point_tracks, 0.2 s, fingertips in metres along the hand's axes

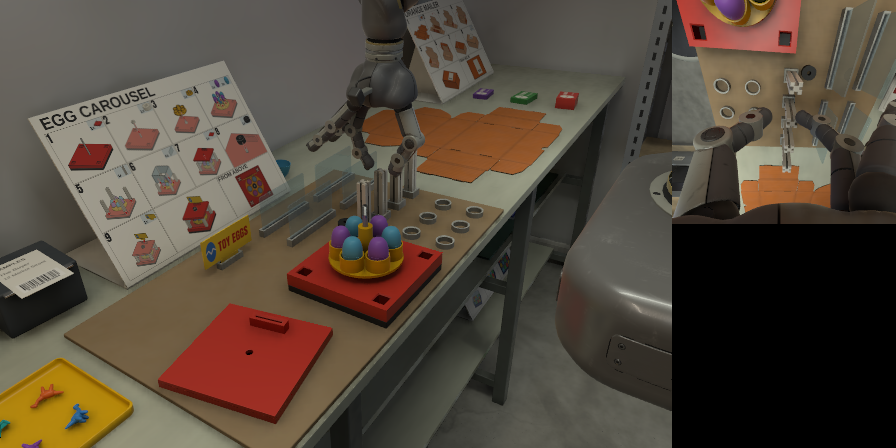R 79 -112 976, 2 87 49, -83 -27 49, 30, tips 0 -28 176, 30 125 157, 0 26 178, -30 124 158. Base. Camera 1314, -4 -88 -48
0: (382.1, 91.3, 0.917)
1: (393.1, 162.2, 0.964)
2: (368.0, 156.1, 0.989)
3 thumb: (0.000, -0.028, 0.176)
4 index: (0.030, 0.125, 0.157)
5 middle: (0.000, 0.026, 0.178)
6 ring: (-0.030, 0.124, 0.158)
base: (0.000, 0.000, 0.000)

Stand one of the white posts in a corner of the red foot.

0: (382.2, 88.8, 0.937)
1: (392.4, 158.3, 0.985)
2: (367.9, 152.1, 1.010)
3 thumb: (0.000, -0.027, 0.176)
4 index: (0.030, 0.126, 0.156)
5 middle: (0.000, 0.025, 0.178)
6 ring: (-0.030, 0.126, 0.157)
